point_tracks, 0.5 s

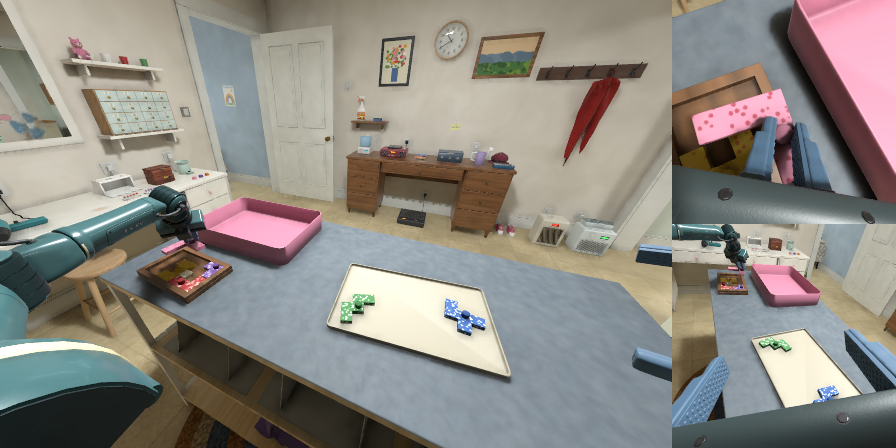R 295 73 205, -65 -10 75, 61 -67 43, 110. L -466 46 720, -27 49 83, 88 -22 42, 16. Base. Camera 487, 0 -88 -48
0: (1061.9, 388.8, 0.115)
1: (657.6, 370.0, 0.177)
2: (655.5, 251.2, 0.233)
10: (178.3, 218.3, 0.621)
11: (196.3, 235.8, 0.728)
12: (183.3, 238.6, 0.712)
base: (0.000, 0.000, 0.000)

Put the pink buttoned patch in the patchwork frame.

10: (170.3, 224.3, 0.643)
11: (185.3, 241.2, 0.747)
12: (175.9, 243.5, 0.734)
